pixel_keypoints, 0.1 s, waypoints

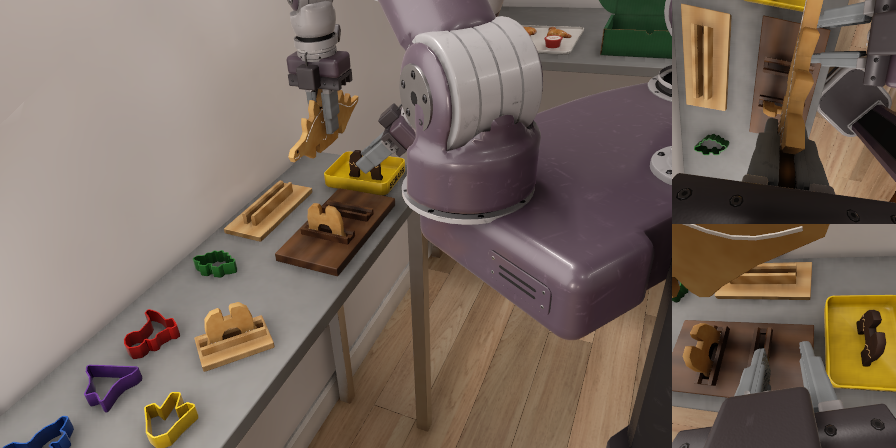R 61 -125 1130, -65 51 57, 26 -56 79, 33. L -18 -173 1015, 10 83 55, 88 19 -44, 15. Base. Camera 630, -10 -83 -54

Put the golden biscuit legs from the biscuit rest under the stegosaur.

R546368400497449385497429388 L481248499496351501481348499 B500500500
